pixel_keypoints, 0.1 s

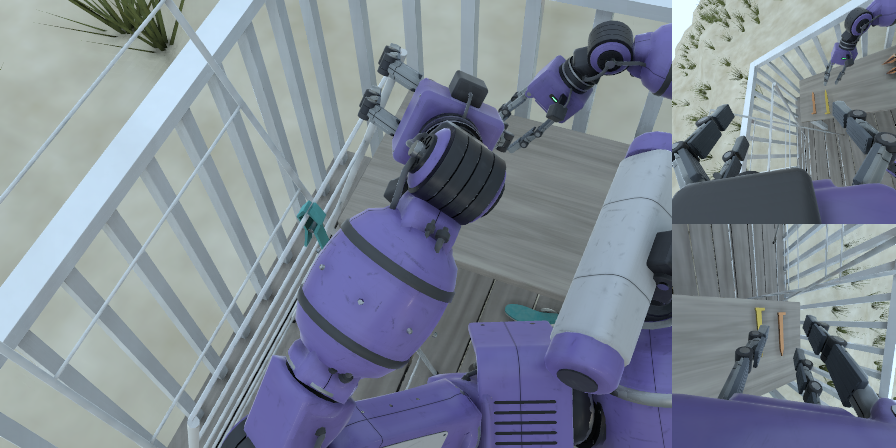R 323 -172 1366, -51 47 72, -71 -71 -4, 45. L 120 -152 864, 6 -44 89, 92 36 12, 128. Camera 2054, -14 -54 -83

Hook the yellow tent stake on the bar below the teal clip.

R697302504672374510646341511 L606358501654344500543273501
